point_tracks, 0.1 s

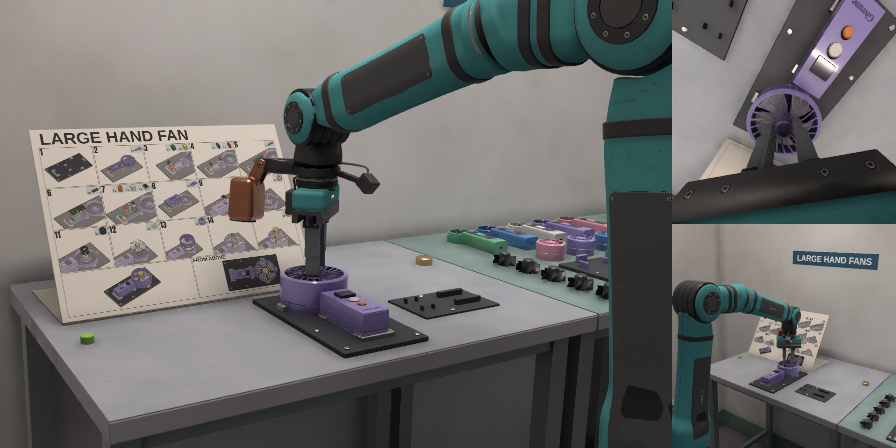R -32 62 1196, -3 98 20, -22 19 -96, 25. Camera 373, 2 -98 -20
0: (315.8, 185.7, 1.172)
1: (317.7, 259.8, 1.218)
2: (310.5, 266.8, 1.175)

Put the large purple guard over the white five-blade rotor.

0: (315.7, 185.9, 1.173)
1: (318.8, 258.9, 1.225)
2: (309.2, 268.2, 1.168)
